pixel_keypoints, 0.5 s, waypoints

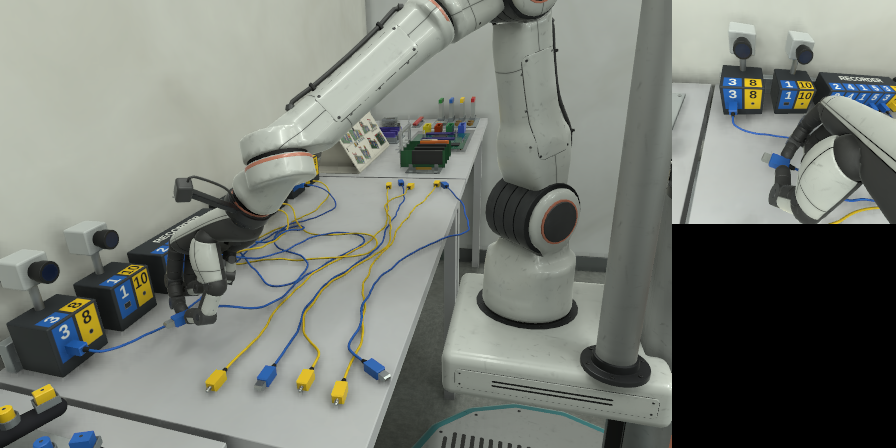R -221 145 717, -17 98 9, -66 -18 73, 1, tips 24 50 154, 26 82 156, 9 64 89, -14 61 80, -31 59 72. Base. Camera 429, -8 -93 -36

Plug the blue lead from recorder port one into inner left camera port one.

R357523516343635536343628535t502513495i502488494m500500500r500500500l501500500
